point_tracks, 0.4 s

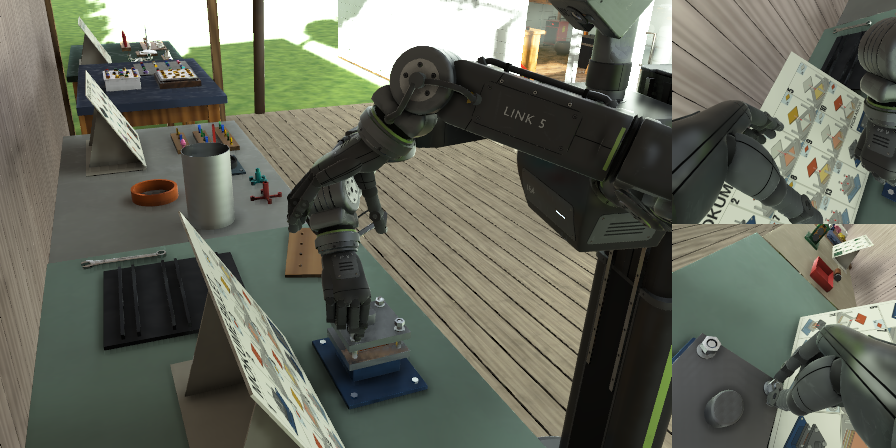R 27 155 891, 0 91 42, 24 41 -88, 3, tips 11 29 105, 14 50 105, 5 38 63, -8 34 57, -18 34 51. L 4 -2 730, 0 91 42, 98 8 -18, 81, tips 13 10 103, 18 -89 104, 3 -90 105, -11 -90 102, -24 -88 86. Base. Camera 619, 0 -91 -42
0: (354.8, 256.7, 0.840)
1: (351.6, 324.6, 0.901)
2: (355.7, 333.4, 0.881)
3: (0.011, 0.029, 0.105)
4: (0.014, 0.050, 0.105)
5: (0.005, 0.038, 0.063)
6: (-0.008, 0.034, 0.057)
7: (-0.018, 0.034, 0.051)
10: (338.9, 123.7, 0.679)
11: (380.1, 224.9, 0.721)
12: (297.9, 217.8, 0.739)
13: (0.013, 0.010, 0.103)
14: (0.018, -0.089, 0.104)
15: (0.003, -0.090, 0.105)
16: (-0.011, -0.090, 0.102)
17: (-0.024, -0.088, 0.086)
base: (0.000, 0.000, 0.000)

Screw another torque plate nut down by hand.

0: (355.0, 256.6, 0.840)
1: (351.2, 323.2, 0.904)
2: (356.6, 334.7, 0.878)
3: (0.012, 0.024, 0.105)
4: (0.013, 0.055, 0.105)
6: (-0.008, 0.034, 0.056)
10: (339.0, 123.7, 0.679)
11: (380.2, 224.8, 0.721)
12: (298.0, 217.7, 0.739)
